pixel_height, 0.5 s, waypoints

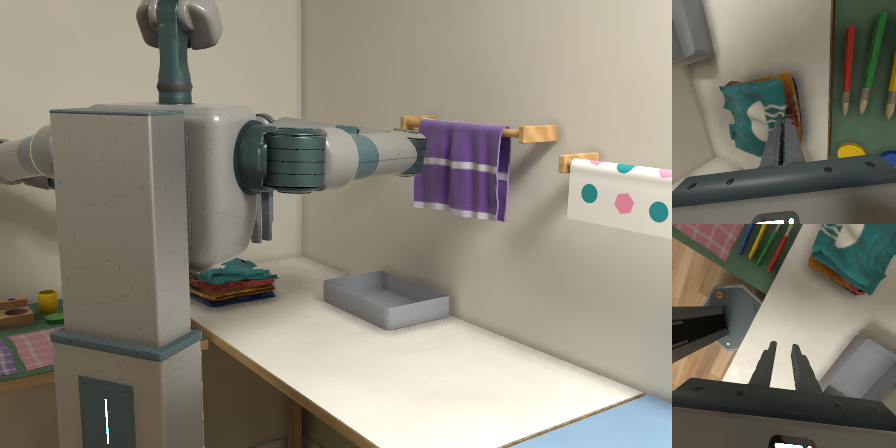R -177 395 1769, 0 100 -1, 56 1 83, 28. L -386 532 1983, 40 87 30, -69 50 -52, 4. Base. Camera 631, 0 20 98, 100 -1 0

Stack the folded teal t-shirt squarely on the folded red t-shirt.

R261235237 L192268097500500500521 B501500500
